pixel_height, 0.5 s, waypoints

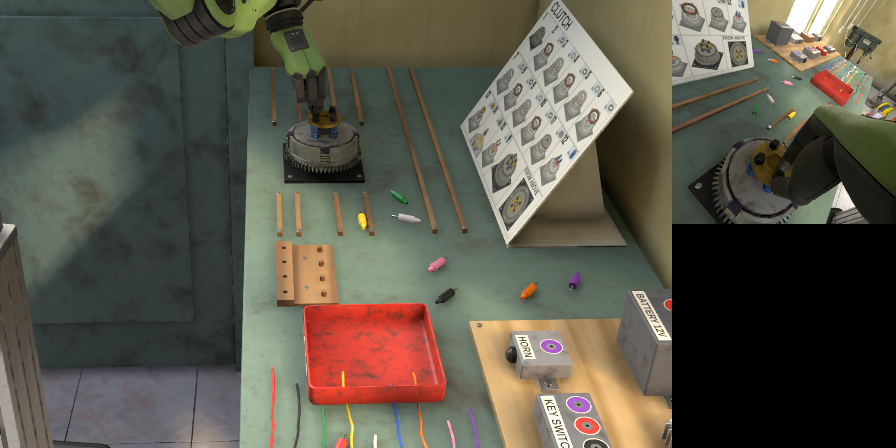R -17 706 1528, 12 99 5, 37 0 -93, 0, tips 15 35 124, 16 57 125, 6 44 73, -10 40 64. Base. Camera 814, 2 53 85, 100 -3 0

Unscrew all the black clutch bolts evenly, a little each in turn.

R314105108490400512501t500500500i500502500m500500502r500500502 B500500500
